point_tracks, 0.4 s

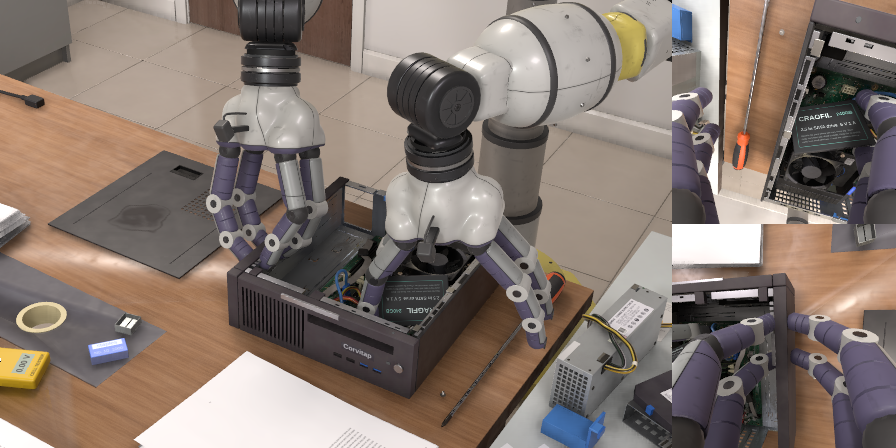R -98 36 1488, -3 98 20, -84 -13 52, 10, tips 29 -20 234, 29 16 232, -29 20 233, -29 -7 232. L 164 121 1413, 14 81 56, -94 -7 33, 202, tips 30 115 235, 29 -115 234, -29 -116 235, -29 116 235. Camera 930, 2 -84 -55
0: (268.4, 165.8, 1.464)
1: (275.5, 249.6, 1.480)
2: (258.7, 246.6, 1.496)
3: (0.029, -0.020, 0.234)
4: (0.029, 0.016, 0.232)
5: (-0.029, 0.020, 0.233)
6: (-0.029, -0.007, 0.232)
10: (447.4, 240.6, 1.345)
11: (377.4, 303.5, 1.450)
12: (535.8, 318.7, 1.376)
13: (0.030, 0.115, 0.235)
14: (0.029, -0.115, 0.234)
15: (-0.029, -0.116, 0.235)
16: (-0.029, 0.116, 0.235)

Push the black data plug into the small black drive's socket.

0: (268.0, 163.9, 1.463)
1: (273.1, 247.5, 1.480)
2: (261.9, 245.6, 1.491)
3: (0.029, 0.010, 0.219)
4: (0.029, -0.020, 0.212)
5: (-0.029, -0.017, 0.214)
6: (-0.029, 0.027, 0.211)
10: (446.6, 240.1, 1.346)
11: (375.7, 302.6, 1.449)
12: (533.7, 319.2, 1.377)
13: (0.029, 0.115, 0.235)
14: (0.029, -0.115, 0.235)
16: (-0.029, 0.117, 0.235)
